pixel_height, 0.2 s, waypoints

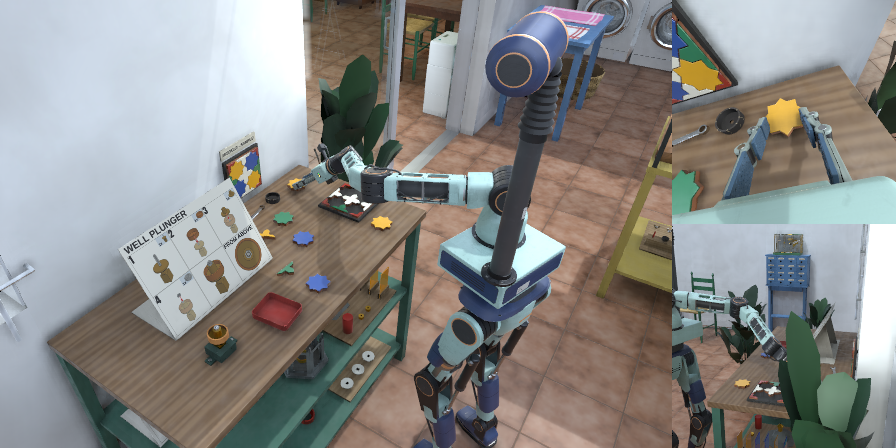R -133 1110 1729, -64 63 44, 57 0 82, 54. Base. Camera 1153, 0 61 80, 100 0 0

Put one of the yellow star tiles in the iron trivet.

R314177082500499500491 B500501500
